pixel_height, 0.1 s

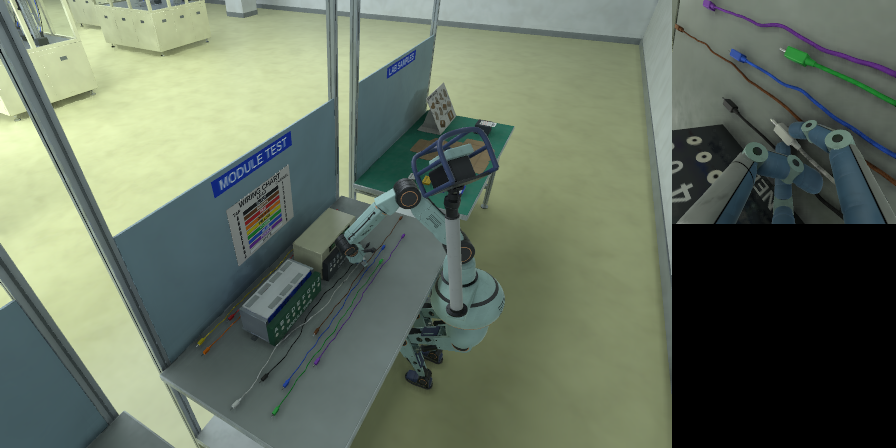R 110 1333 1449, 34 80 50, -44 60 -66, 24, tips 0 28 102, 14 7 146, -14 7 146. Base. Camera 1350, -1 61 79, 100 1 0

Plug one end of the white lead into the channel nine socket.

R361258015500500500506t500500500i502506502m496506502 B500500500
